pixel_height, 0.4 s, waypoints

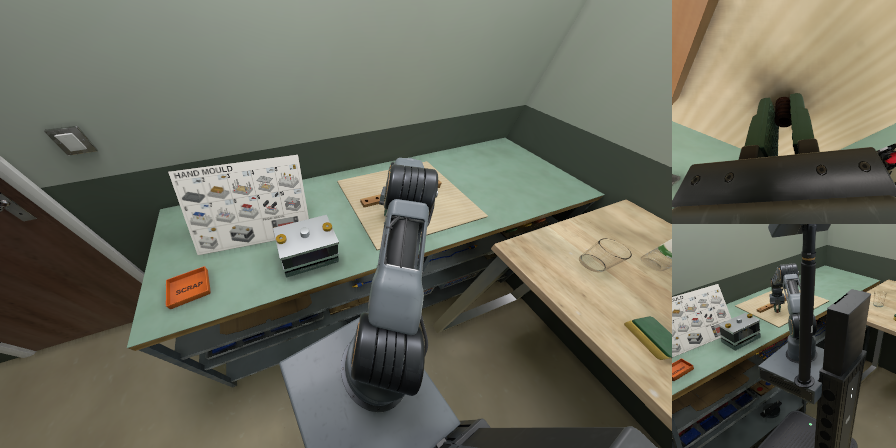R 220 656 658, 0 100 -1, 95 0 -33, 16. Base. Head -28 48. Camera 696, 0 74 67, 100 0 0

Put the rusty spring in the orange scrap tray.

R386202100500495500495
